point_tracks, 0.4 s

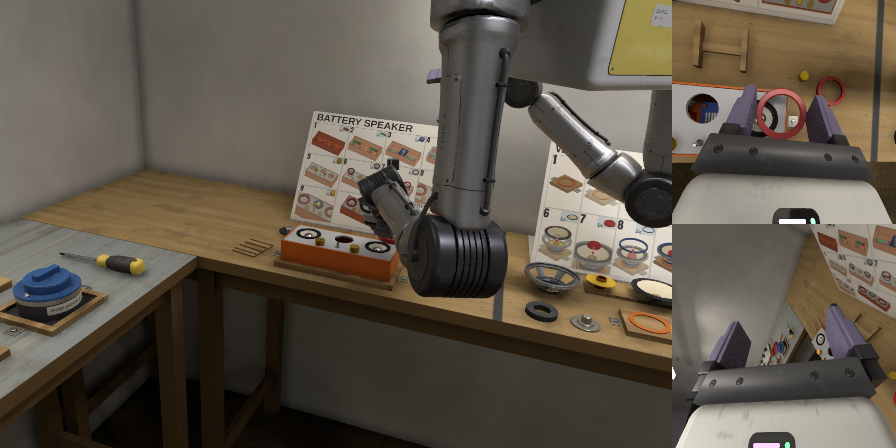R 224 -277 1157, -88 -3 47, 34 65 68, 94. L 124 8 1115, 22 39 89, 93 20 -32, 61. Base. Camera 519, 7 -93 -37
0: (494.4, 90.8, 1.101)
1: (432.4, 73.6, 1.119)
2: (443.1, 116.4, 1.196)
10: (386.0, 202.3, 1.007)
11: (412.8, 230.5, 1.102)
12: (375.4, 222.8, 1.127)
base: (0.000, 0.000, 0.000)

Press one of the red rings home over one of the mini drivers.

0: (494.3, 90.8, 1.101)
1: (432.4, 73.6, 1.119)
2: (443.1, 116.4, 1.196)
10: (372.5, 203.6, 1.007)
11: (395.7, 230.2, 1.107)
12: (362.3, 224.3, 1.126)
